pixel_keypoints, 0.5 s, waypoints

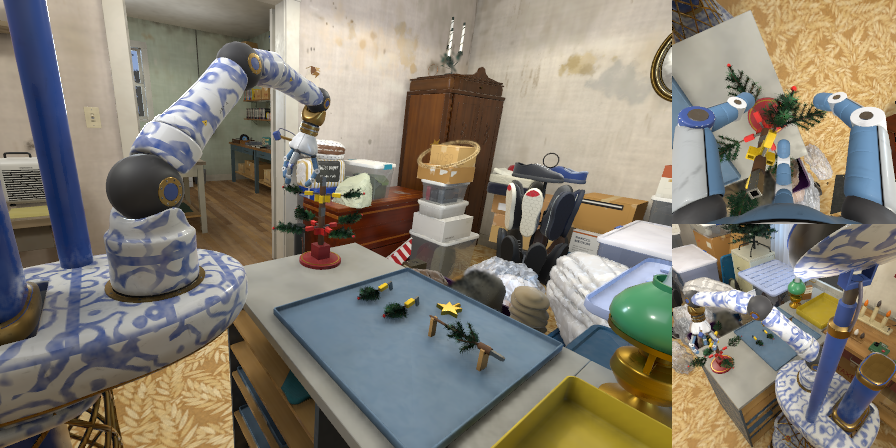R -136 -147 1063, -33 90 29, 26 -21 94, 75, tips 0 -46 147, 39 23 147, -40 22 146. Base. Camera 456, 5 -95 -29

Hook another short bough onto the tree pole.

R467378402459444399465433417t500500500i501500500m499500500 B500500500
